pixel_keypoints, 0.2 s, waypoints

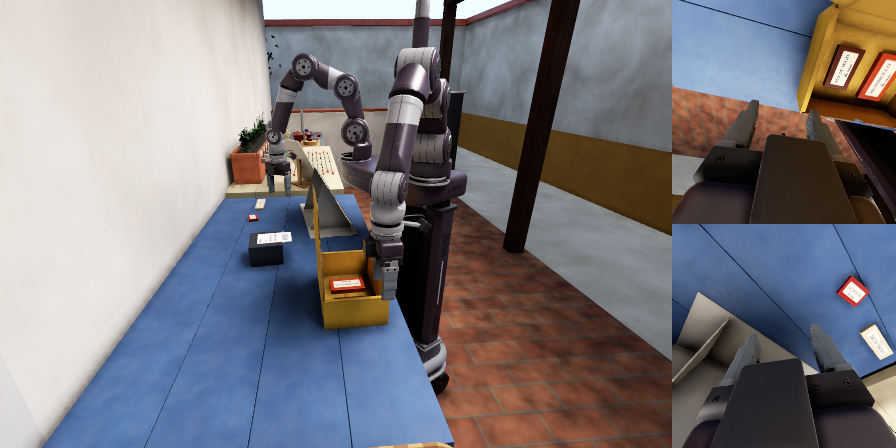R -233 -137 1395, 1 93 38, -88 -16 44, 72. L 107 135 752, 1 92 39, -12 -39 91, 69. Base. Camera 1344, -1 -92 -39

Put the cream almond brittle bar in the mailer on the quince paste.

R436408540447450544429446536 L549516500 B500500500
